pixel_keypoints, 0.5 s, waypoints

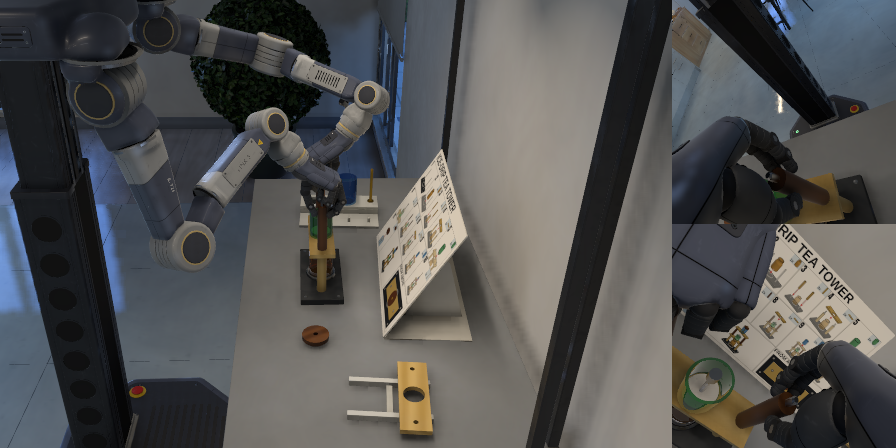R -31 -28 1466, -2 87 50, 99 -4 11, 18, tips 17 31 124, 24 64 125, 6 63 125, -10 43 56, -22 42 51. L -35 -95 1592, -2 86 51, 94 -15 30, 18, tips 15 -30 124, 24 -63 125, 6 -63 126, -10 -43 56, -22 -42 51. Base. Camera 939, 2 -86 -50

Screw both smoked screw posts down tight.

R486406500481487490490474511t499497500i499502500m500503500r500500501l501499501 L484369501486433509482445492t500504500i500496500m500496500r500502504l500502504 B500500500
